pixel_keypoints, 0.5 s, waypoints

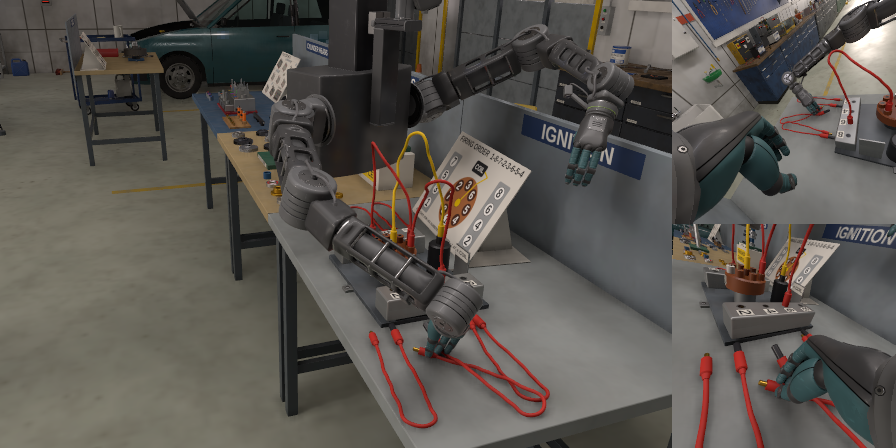R 190 252 1145, -26 81 53, 53 -34 78, 4, tips 15 42 125, 21 60 125, 4 62 126, -12 74 121. L 526 -107 1273, -13 89 44, 41 -36 84, 28, tips 15 -25 124, 21 -69 125, 4 -68 125, -13 -68 122. Base. Camera 1500, 2 -92 -39

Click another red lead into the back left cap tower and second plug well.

R613624504588696499593683504t500492499i500502500m500502499r499495500 L750350501733422501732432501t500500500i500500500m500499500r500500500 B500500500
